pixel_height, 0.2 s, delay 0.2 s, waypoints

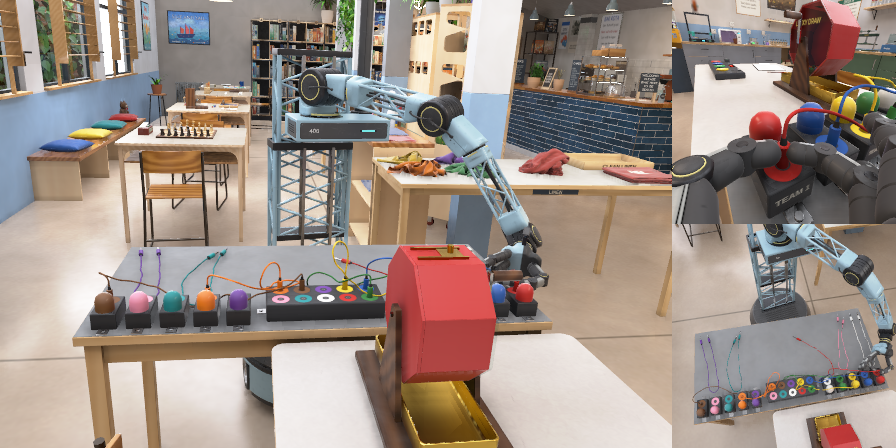R 498 554 1271, -37 15 -92, -93 0 37, 4, tips 0 -15 157, 30 94 177, 0 13 160, -30 94 176. Base. Camera 614, 1 31 95, 100 -4 0

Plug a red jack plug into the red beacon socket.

R515284059501500500496t500506497i500500500m500489495r500500500 B500500500
